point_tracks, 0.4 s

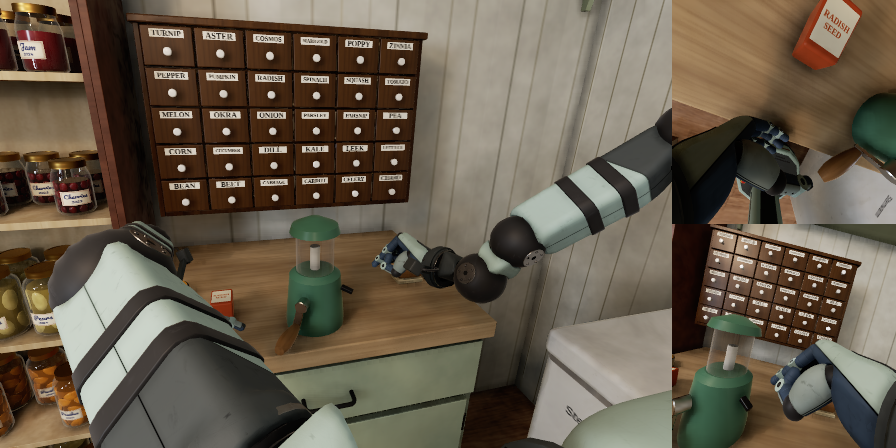R 76 73 679, -70 44 57, 4 -77 64, 0, tips 18 37 67, 15 39 104, 5 37 63, -8 34 56. L -178 202 640, 94 29 19, 34 -85 -40, 53, tips 13 -6 105, 18 -72 105, 4 -72 105, -11 -73 102. Camera 455, 2 -94 -34
0: (431.5, 235.3, 0.611)
1: (376.5, 267.1, 0.672)
2: (376.1, 258.0, 0.685)
3: (0.018, 0.037, 0.067)
4: (0.015, 0.039, 0.104)
5: (0.005, 0.037, 0.063)
6: (-0.008, 0.034, 0.056)
10: (161.4, 323.2, 0.617)
11: (237.6, 324.3, 0.625)
12: (227.7, 354.8, 0.654)
13: (0.013, -0.006, 0.105)
14: (0.018, -0.072, 0.105)
15: (0.004, -0.072, 0.105)
16: (-0.011, -0.073, 0.102)

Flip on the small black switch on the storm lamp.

0: (428.1, 283.9, 0.604)
1: (371.2, 292.0, 0.684)
2: (373.5, 282.0, 0.693)
4: (0.015, 0.040, 0.104)
10: (161.4, 323.4, 0.617)
11: (237.5, 324.2, 0.625)
12: (227.6, 355.0, 0.654)
14: (0.018, -0.073, 0.105)
16: (-0.010, -0.073, 0.102)
